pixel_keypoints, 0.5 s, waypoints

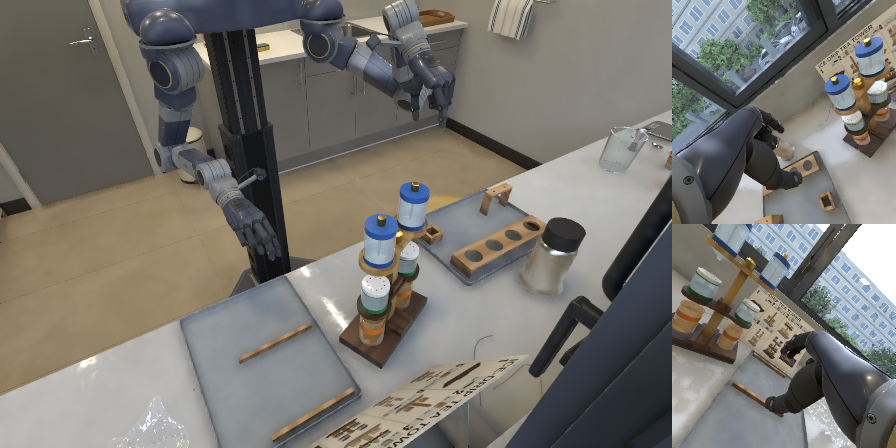R -161 63 864, 33 92 22, 51 2 -86, 72, tips 15 3 124, 24 90 126, 7 90 125, -10 40 66, -22 39 59. L 214 -244 854, 10 85 52, -52 -40 75, 47, tips 15 -4 124, 15 -89 126, 6 -43 74, -10 -40 67, -21 -39 59. Base. Camera 800, -1 -77 -64

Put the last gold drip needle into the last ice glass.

done
